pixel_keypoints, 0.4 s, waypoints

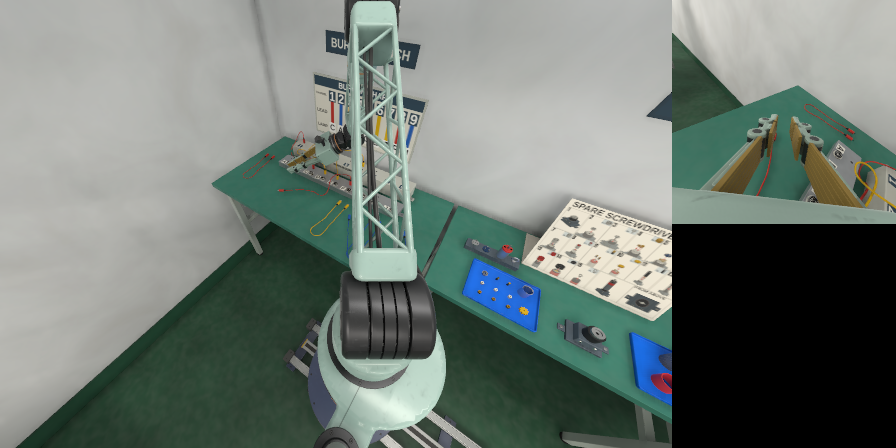R -214 -285 1109, -86 30 41, -7 -87 49, 26. Base. Camera 1648, 0 -63 -78

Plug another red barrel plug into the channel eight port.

R465414546445431538446423542
